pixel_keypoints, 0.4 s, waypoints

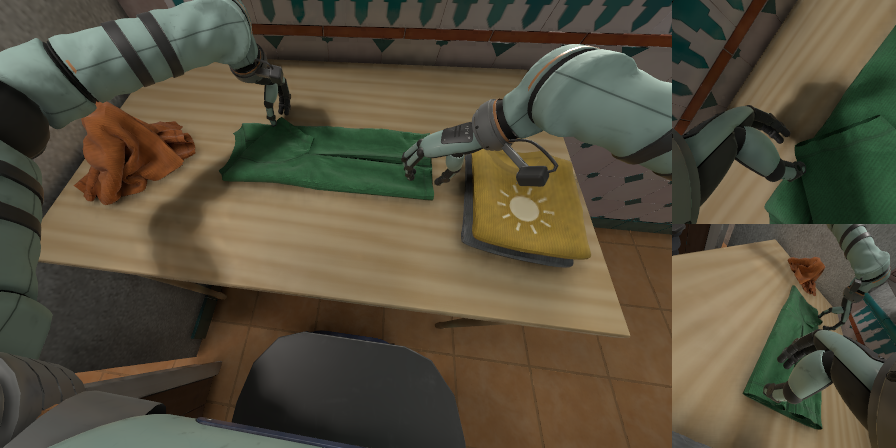R 159 -83 430, 4 42 91, -94 -28 17, 34, tips 13 16 104, 17 63 105, 4 63 105. L -128 -243 546, -3 62 78, -30 74 -60, 40, tips 13 -13 104, 18 -66 105, 3 -66 105. Base. Head 8 48. Camera 1204, -4 -42 -91

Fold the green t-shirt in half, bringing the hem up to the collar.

R614350505602435504572425503t500500500i500500500m500500500 L420263404425374414440349428t500500500i500500500m500500500 B500500500
